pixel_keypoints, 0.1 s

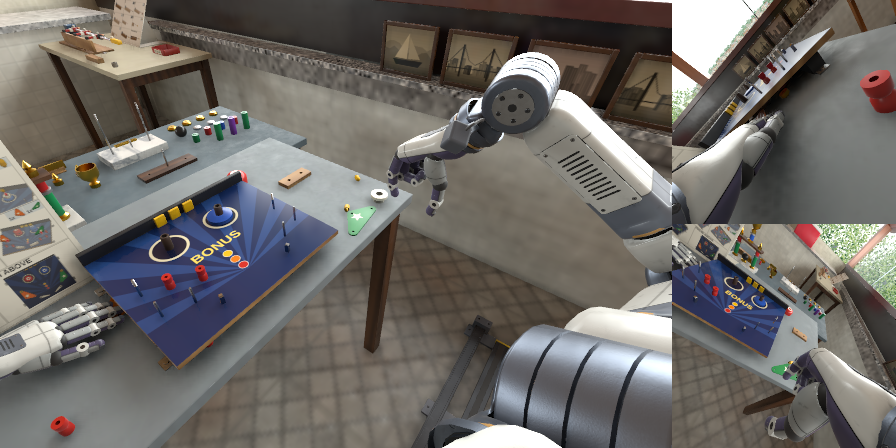R 129 -43 556, 0 76 65, -71 -46 54, 38, tips 15 11 125, 15 83 126, 6 43 74, -10 40 66, -22 39 60. L -463 248 592, 10 57 82, -62 68 -39, 30, tips 55 -104 74, 26 -144 97, 4 -153 102, -17 -145 97, -40 -123 85. Base. Head -39 40. Camera 1334, 0 -76 -65

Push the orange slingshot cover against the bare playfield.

R586360503590473500559449505t500500500i500500500m500500500r500500499l500500500 L209668554257705553273682540i500500500m503511511r500500500l500501500 B500500500
